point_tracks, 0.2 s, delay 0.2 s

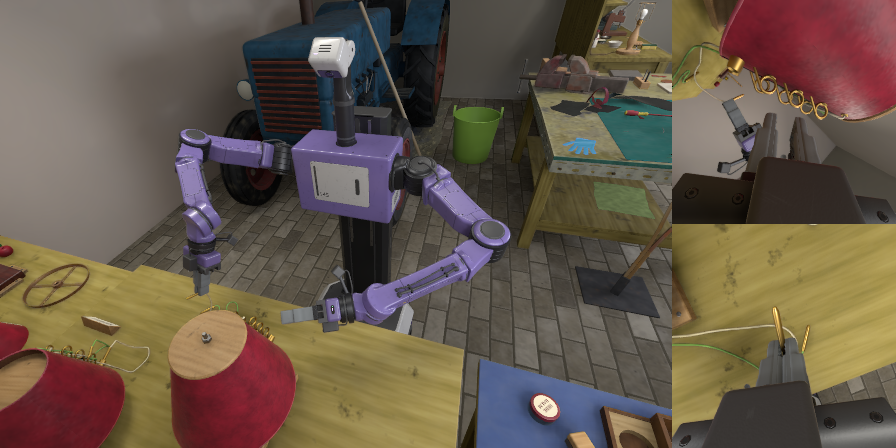R -370 180 916, -15 92 35, -83 -31 46, 5. L -112 215 768, -99 15 -2, -2 -27 -96, 17. Base. Camera 787, -8 -79 -61
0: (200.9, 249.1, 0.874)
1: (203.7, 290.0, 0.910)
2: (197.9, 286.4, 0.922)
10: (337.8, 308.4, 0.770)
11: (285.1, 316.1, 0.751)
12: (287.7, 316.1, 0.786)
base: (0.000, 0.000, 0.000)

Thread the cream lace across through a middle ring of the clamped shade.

0: (217.6, 246.2, 0.845)
1: (217.2, 290.4, 0.870)
2: (209.4, 289.4, 0.868)
10: (337.5, 309.3, 0.788)
11: (287.0, 318.5, 0.748)
12: (286.7, 317.3, 0.784)
